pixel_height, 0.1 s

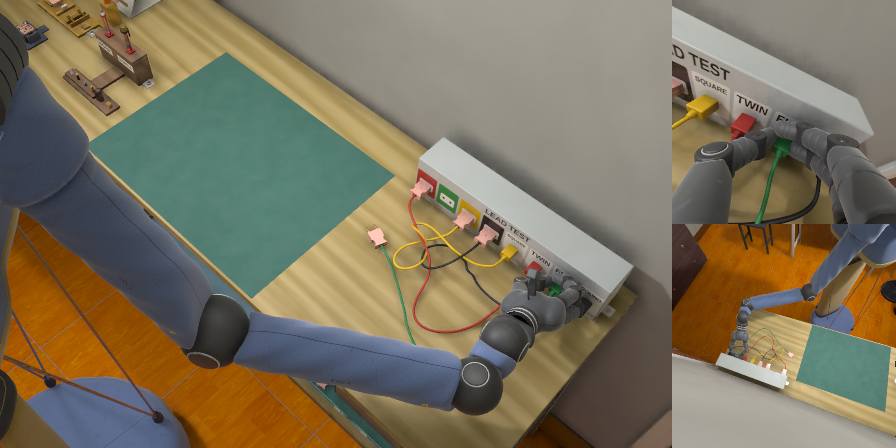R 420 1199 675, 57 48 67, 82 -30 -48, 5, tips 0 -20 177, 15 -2 169, -15 16 175. Base. Camera 1261, 0 83 56, 100 0 0

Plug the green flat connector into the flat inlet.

R556284065500500500502t500498500i500502500m500502500 B500500500
